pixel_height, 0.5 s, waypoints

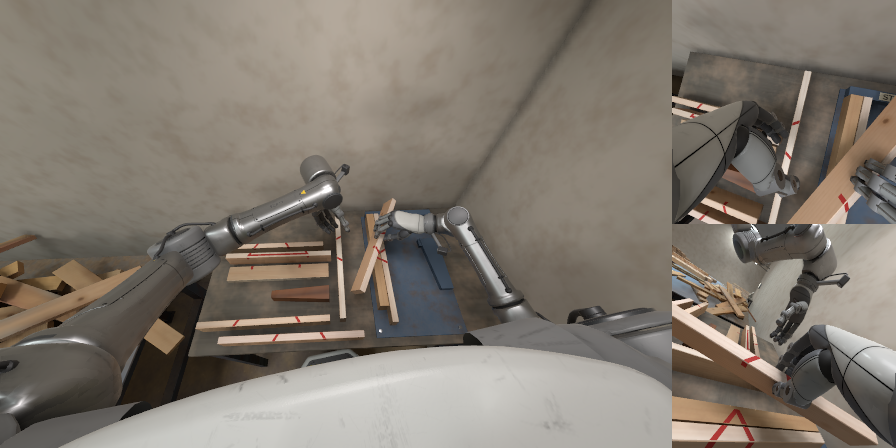R 155 653 413, -51 86 9, -82 -51 26, 14, tips 16 35 134, 25 65 136, 6 65 135, -11 63 131. L 13 614 425, 54 75 -37, 56 -65 -51, 62, tips 12 -12 134, 25 -90 136, 7 -90 136, -11 -90 131. Base. Head -10 54. Camera 804, 0 82 58, 100 0 0

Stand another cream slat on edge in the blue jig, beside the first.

R399243127495454464486t505539481i496476490m500489495r499493498 L339226189500500500501t500500500i500500500m500500500r500499500 B500500500
